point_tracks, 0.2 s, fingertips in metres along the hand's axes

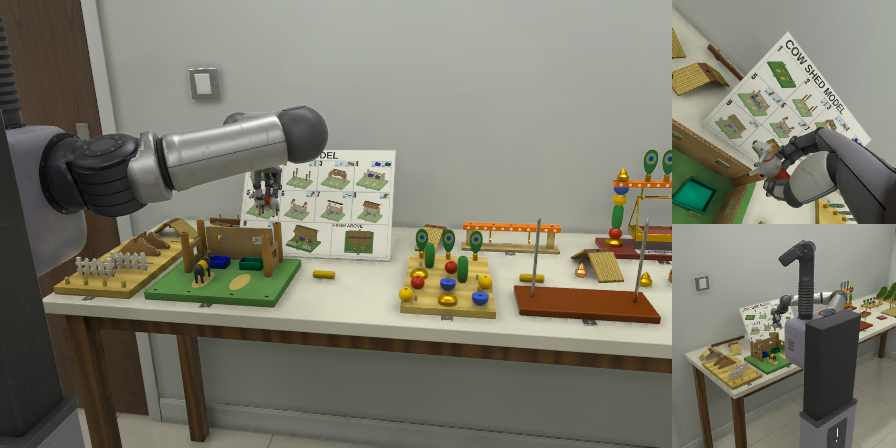R -160 -56 1261, 4 95 32, 43 -30 85, 17, tips 12 23 104, 20 53 105, 5 53 105, -8 36 49. Base. Camera 1296, -3 -95 -32
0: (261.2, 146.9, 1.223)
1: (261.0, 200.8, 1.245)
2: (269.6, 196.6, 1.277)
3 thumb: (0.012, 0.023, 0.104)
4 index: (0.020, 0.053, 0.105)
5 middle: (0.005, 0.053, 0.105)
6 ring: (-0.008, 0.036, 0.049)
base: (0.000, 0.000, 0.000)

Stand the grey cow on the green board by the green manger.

0: (259.3, 147.4, 1.216)
1: (260.1, 200.6, 1.246)
2: (266.8, 198.3, 1.262)
3 thumb: (0.012, 0.029, 0.102)
4 index: (0.019, 0.050, 0.104)
5 middle: (0.005, 0.049, 0.104)
